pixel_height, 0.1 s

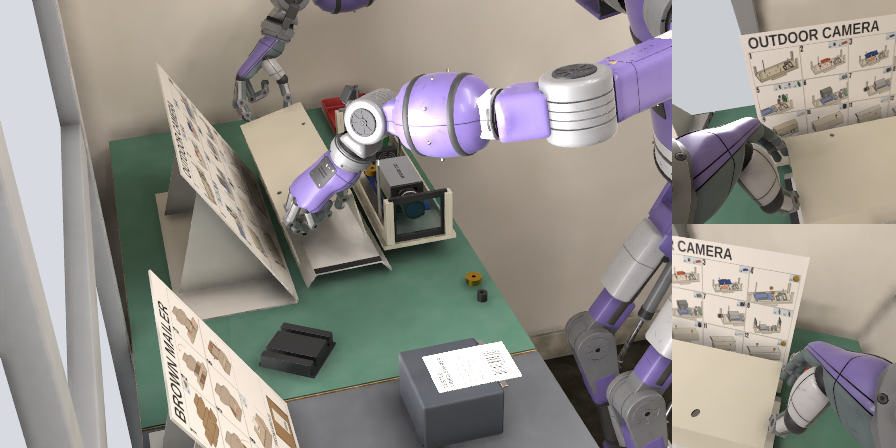R -178 869 1791, 26 90 -36, -96 23 -13, 52, tips 15 14 125, 23 81 125, 7 81 126, -10 40 66. L -79 869 1422, 4 89 45, 90 -23 37, 52, tips 16 -14 123, 24 -81 125, 7 -80 126, -10 -41 66. Base. Camera 959, -3 53 85, 100 6 0

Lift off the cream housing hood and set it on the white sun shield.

R270122071499501501502t511498500i501499500r500500500 L320221070500500501502t509502501i501501500r500500500 B500500500
